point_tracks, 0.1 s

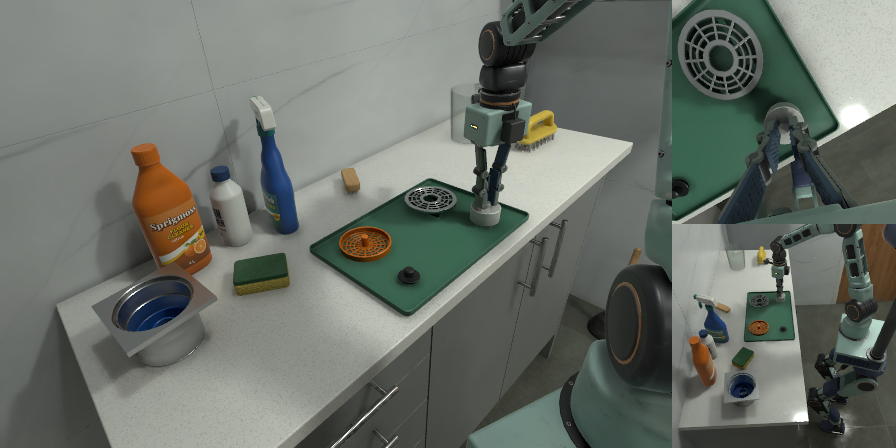R 297 -55 789, 9 83 54, 92 -28 28, 14. Base. Camera 474, -9 -83 -55
0: (493.4, 137.1, 0.724)
1: (478.8, 197.4, 0.784)
2: (492.9, 192.9, 0.794)
base: (0.000, 0.000, 0.000)

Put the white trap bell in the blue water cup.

0: (493.2, 134.2, 0.720)
1: (481.5, 194.0, 0.782)
2: (489.8, 191.4, 0.788)
